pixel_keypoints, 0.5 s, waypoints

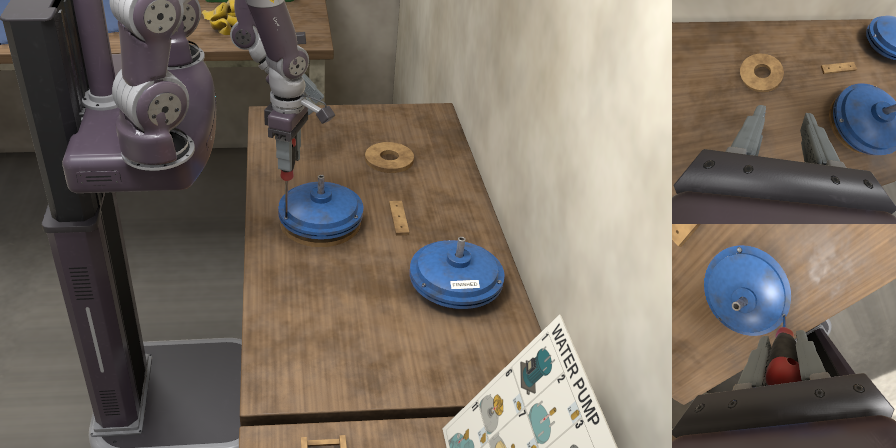R -97 -134 1609, -2 79 61, -34 57 -75, 33. L -54 -291 1867, 68 67 29, -26 59 -76, 48. Base. Camera 1080, 2 -79 -61

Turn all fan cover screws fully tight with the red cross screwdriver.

R455312497464386491446395502 L442263500 B500500500
